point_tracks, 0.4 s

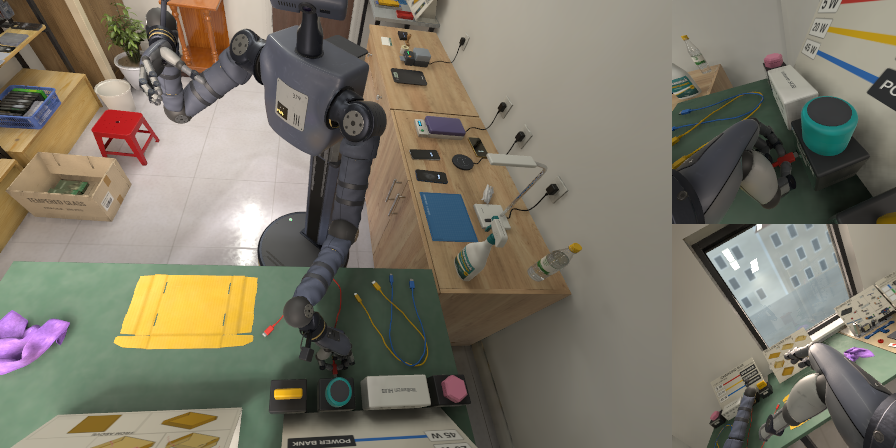R -367 -326 708, 69 72 3, -54 55 -64, 96, tips 15 -12 123, 21 106 124, 4 106 125, -13 107 122, -28 104 102. L -3 394 814, -9 88 46, -99 -3 -14, 3, tips 19 -34 106, 19 -57 108, 6 -45 62, -10 -44 55, -22 -42 51. Base. Camera 917, 13 -57 -81
0: (143.2, 46.8, 0.703)
1: (199.8, 78.9, 0.745)
2: (156.7, 91.2, 0.671)
3: (0.015, -0.012, 0.123)
4: (0.021, 0.106, 0.124)
5: (0.004, 0.106, 0.125)
6: (-0.013, 0.107, 0.122)
7: (-0.028, 0.104, 0.102)
10: (338.0, 336.8, 0.759)
11: (329.6, 368.1, 0.813)
12: (337.8, 367.9, 0.816)
13: (0.019, -0.034, 0.106)
14: (0.019, -0.057, 0.108)
15: (0.006, -0.045, 0.062)
16: (-0.010, -0.044, 0.055)
17: (-0.022, -0.042, 0.051)
base: (0.000, 0.000, 0.000)

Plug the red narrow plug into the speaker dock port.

0: (143.3, 46.8, 0.704)
1: (199.8, 78.8, 0.745)
2: (156.8, 91.2, 0.671)
10: (338.1, 340.1, 0.754)
11: (330.1, 371.5, 0.808)
12: (337.5, 371.2, 0.810)
13: (0.019, -0.043, 0.102)
14: (0.020, -0.048, 0.102)
16: (-0.010, -0.043, 0.056)
